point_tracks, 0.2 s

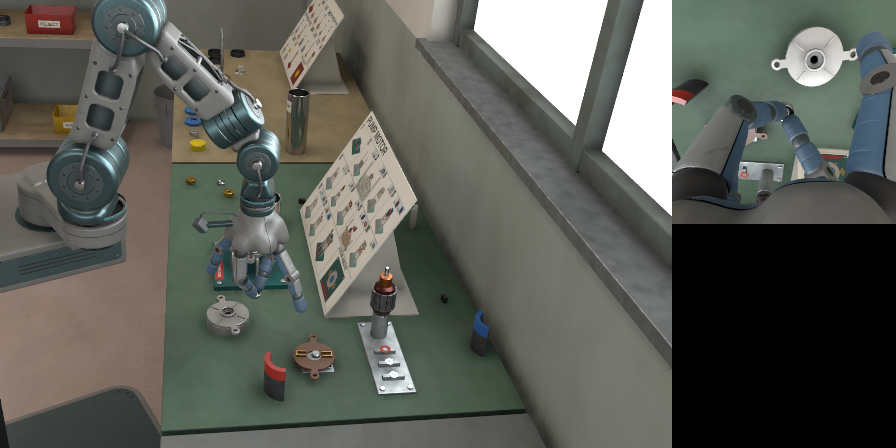R -146 112 1390, -8 86 50, 51 -40 77, 1, tips 0 -10 157, 98 0 156, 0 10 157, -98 0 156. Base. Camera 919, 8 -86 -50
0: (255.8, 227.7, 1.330)
1: (250.7, 287.4, 1.382)
2: (257.4, 282.1, 1.398)
3: (0.000, -0.010, 0.157)
4: (0.098, 0.000, 0.156)
5: (0.000, 0.010, 0.157)
6: (-0.098, 0.000, 0.156)
base: (0.000, 0.000, 0.000)

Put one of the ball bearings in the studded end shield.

0: (259.1, 199.9, 1.352)
1: (253.8, 259.3, 1.405)
2: (260.0, 254.5, 1.421)
3: (0.000, 0.001, 0.152)
4: (0.097, 0.000, 0.156)
5: (0.000, -0.005, 0.149)
